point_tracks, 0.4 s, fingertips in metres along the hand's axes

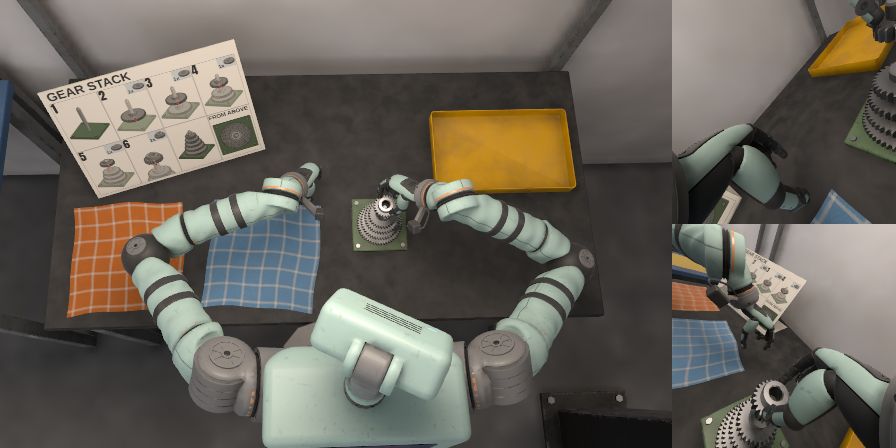R 110 -45 1290, -31 42 85, -52 -82 22, 20, tips 13 17 105, 14 62 106, 6 38 53. L -50 -85 1384, 11 31 94, -30 91 -27, 29, tips 13 -10 105, 13 -68 105, 5 -36 62. Base. Camera 1399, 2 -27 -96
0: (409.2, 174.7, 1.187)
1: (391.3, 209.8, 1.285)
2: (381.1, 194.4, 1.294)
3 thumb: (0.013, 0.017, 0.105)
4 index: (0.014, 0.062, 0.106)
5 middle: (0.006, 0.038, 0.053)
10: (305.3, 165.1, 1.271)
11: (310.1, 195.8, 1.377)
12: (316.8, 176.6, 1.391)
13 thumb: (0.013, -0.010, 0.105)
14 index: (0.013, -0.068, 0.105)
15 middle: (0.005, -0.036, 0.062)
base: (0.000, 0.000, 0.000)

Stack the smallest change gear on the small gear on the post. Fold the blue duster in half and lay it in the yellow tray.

0: (406.7, 180.3, 1.219)
1: (387.5, 211.2, 1.319)
2: (381.3, 202.0, 1.324)
3 thumb: (0.016, 0.050, 0.092)
4 index: (0.018, 0.029, 0.092)
5 middle: (0.006, 0.037, 0.053)
10: (295.7, 166.0, 1.287)
11: (299.8, 195.4, 1.394)
12: (305.0, 175.9, 1.408)
14 index: (0.012, -0.069, 0.105)
